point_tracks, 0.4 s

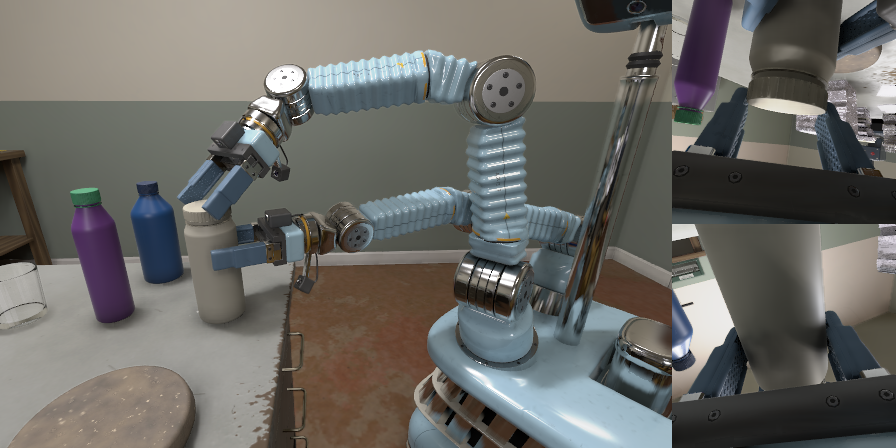R -178 37 497, -90 14 -41, 44 31 -85, 69. L -188 -30 465, -51 80 -33, 75 22 -63, 63. Camera 312, 0 -94 -34
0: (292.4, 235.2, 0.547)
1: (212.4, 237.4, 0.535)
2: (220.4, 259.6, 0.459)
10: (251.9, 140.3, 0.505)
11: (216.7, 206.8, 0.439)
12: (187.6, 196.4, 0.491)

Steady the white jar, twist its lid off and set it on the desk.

0: (292.5, 235.0, 0.547)
1: (212.9, 238.6, 0.531)
2: (220.1, 258.4, 0.463)
10: (237.9, 140.0, 0.520)
11: (222.8, 204.8, 0.452)
12: (181.5, 199.4, 0.478)
